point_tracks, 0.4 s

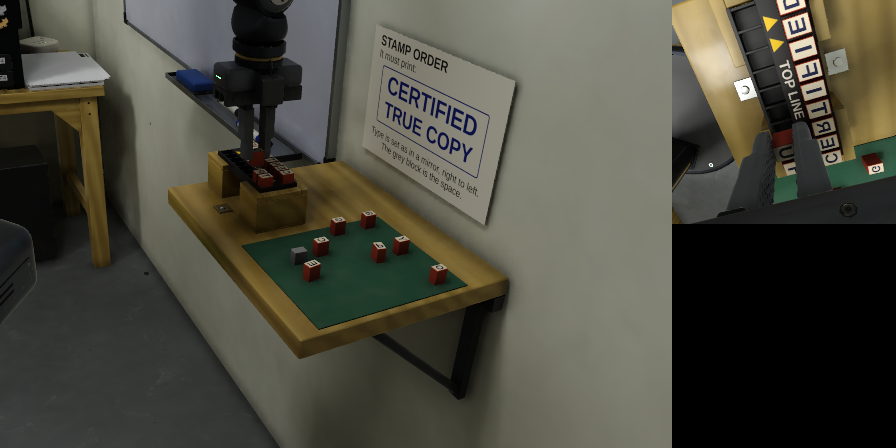R -113 -106 976, -9 88 46, 85 -18 50, 16. Base. Camera 1304, 9 -88 -47
0: (257.8, 63.0, 0.920)
1: (242.7, 149.3, 0.966)
2: (266.2, 146.1, 0.985)
base: (0.000, 0.000, 0.000)

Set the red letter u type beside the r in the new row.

0: (256.4, 78.8, 0.928)
1: (246.6, 162.9, 0.978)
2: (259.7, 161.0, 0.988)
